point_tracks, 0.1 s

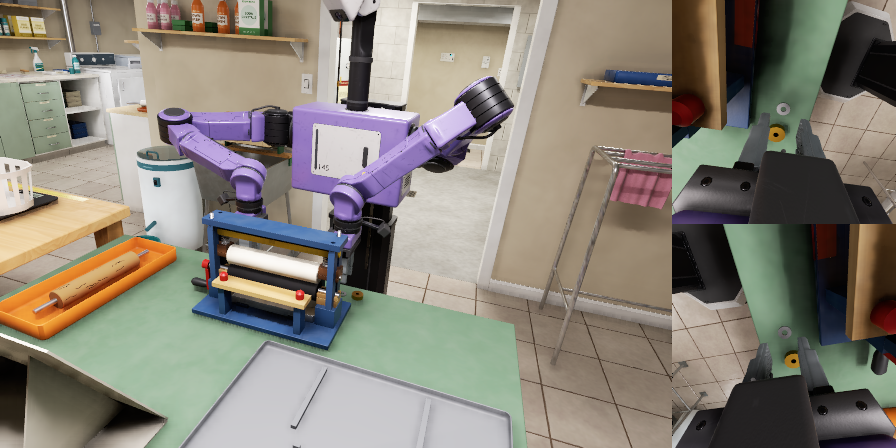R -230 75 1103, -6 92 40, -31 36 -88, 34. L 19 124 1029, -6 91 40, 32 -37 87, 35. Base. Camera 586, 6 -91 -40
0: (248.5, 209.4, 1.055)
1: (254.2, 246.8, 1.126)
2: (244.3, 255.2, 1.079)
10: (346.2, 229.0, 0.980)
11: (346.0, 267.5, 1.053)
12: (339.4, 277.8, 1.005)
base: (0.000, 0.000, 0.000)

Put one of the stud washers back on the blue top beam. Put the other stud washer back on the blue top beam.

0: (248.4, 211.1, 1.057)
1: (254.2, 248.3, 1.128)
2: (244.3, 256.8, 1.081)
10: (346.0, 230.8, 0.982)
11: (345.9, 269.1, 1.054)
12: (339.2, 279.4, 1.007)
